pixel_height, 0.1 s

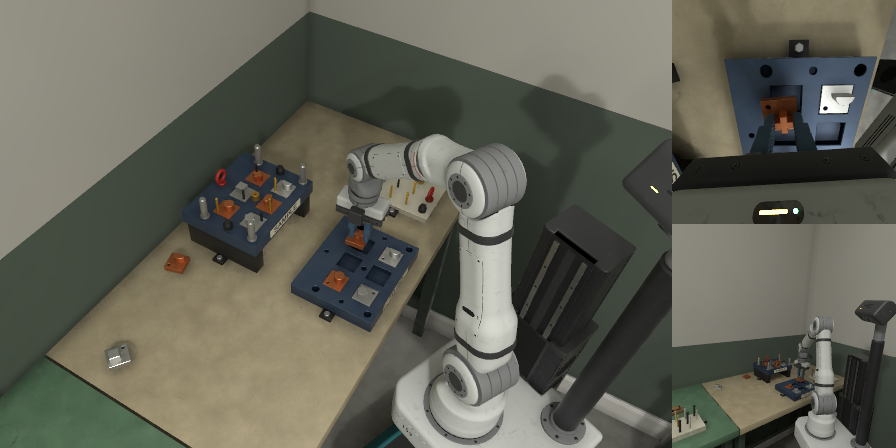R 97 1059 931, 0 100 0, 90 0 -43, 24. Base. Camera 1142, 3 74 67, 100 -4 0

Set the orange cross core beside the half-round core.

R363235074500508500477 B500500500
